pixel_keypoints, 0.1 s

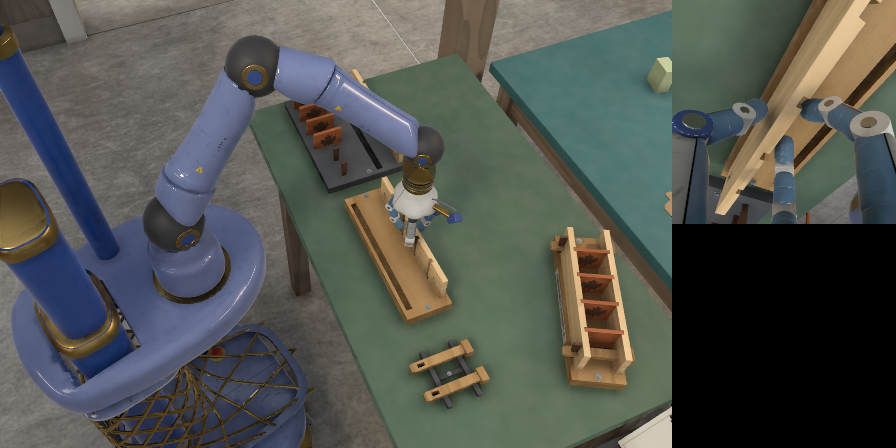R 155 12 1325, 0 59 81, -93 29 -22, 32, tips 0 -24 146, 20 12 147, -20 12 147. Base. Camera 1153, -1 -59 -81

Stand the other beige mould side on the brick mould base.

R578450496t500500500i500500500m500500500 B500500500
